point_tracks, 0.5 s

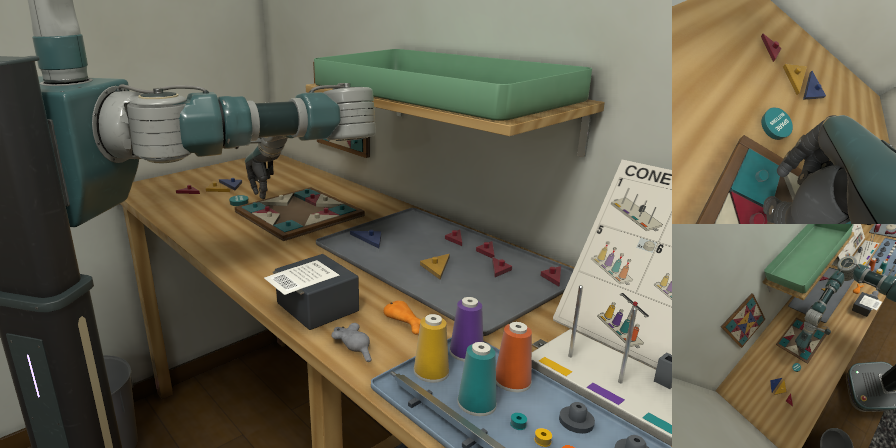R -202 -85 1498, 3 92 40, -54 -32 78, 12, tips 15 28 124, 15 66 126, 6 43 72, -10 41 65, -22 40 58. Base. Camera 558, -3 -92 -39
0: (254.1, 146.3, 1.450)
1: (260.6, 192.4, 1.485)
2: (255.4, 189.1, 1.510)
3: (0.015, 0.028, 0.124)
4: (0.015, 0.066, 0.126)
5: (0.006, 0.043, 0.072)
6: (-0.010, 0.041, 0.065)
7: (-0.022, 0.040, 0.058)
base: (0.000, 0.000, 0.000)

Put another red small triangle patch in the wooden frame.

0: (217.6, 136.3, 1.529)
1: (224.8, 180.2, 1.565)
2: (220.0, 177.3, 1.589)
4: (0.015, 0.065, 0.125)
5: (0.006, 0.044, 0.073)
6: (-0.010, 0.041, 0.066)
7: (-0.022, 0.039, 0.059)
